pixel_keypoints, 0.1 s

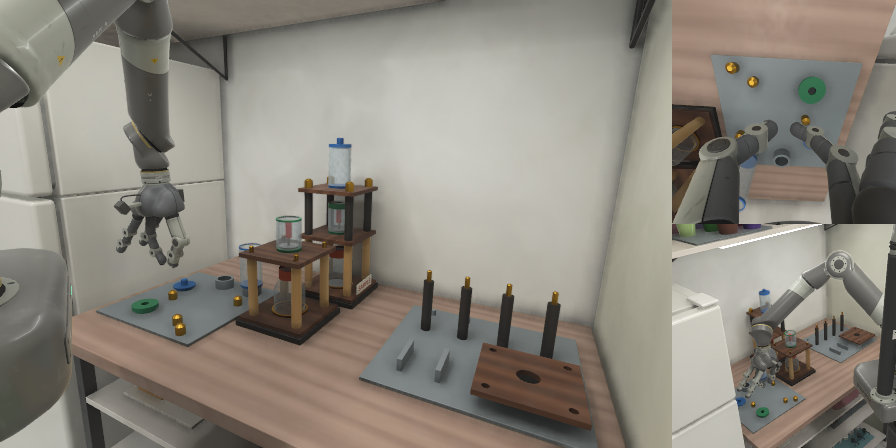R -401 77 883, 1 97 26, -88 -11 46, 16, tips 0 -21 176, 30 125 157, 0 19 178, -30 125 157. Base. Camera 417, 2 -98 -21

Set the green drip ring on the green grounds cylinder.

R310492514320566513311563508t500499500i500500500m500500500r500499501 B500500500
